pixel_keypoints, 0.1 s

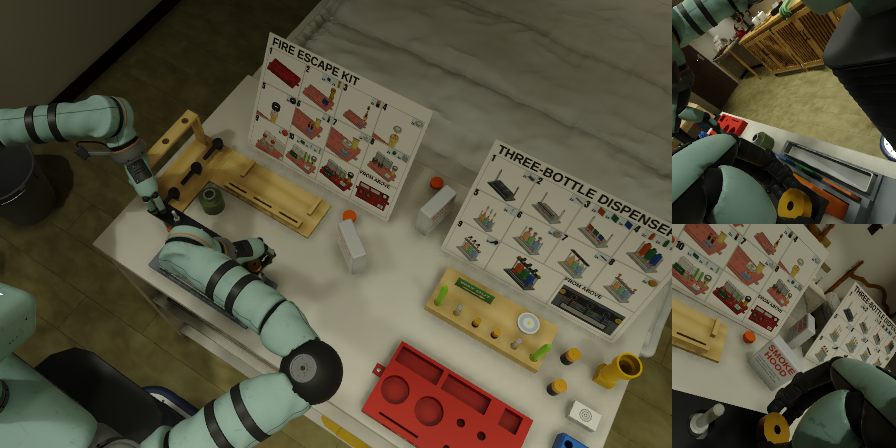R -161 77 1089, 1 45 89, 90 -40 20, 22, tips 13 21 104, 20 55 105, 5 56 107. L -376 -43 1151, 1 45 89, -58 -72 37, 22, tips 14 -21 105, 20 -55 105, 6 -56 105. Base. Camera 1192, 0 -45 -89

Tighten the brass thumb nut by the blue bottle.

R408518501408568498427546503t500496500i500504500m500504499 L300422500311458499326477501t500503500i500495500m500496500
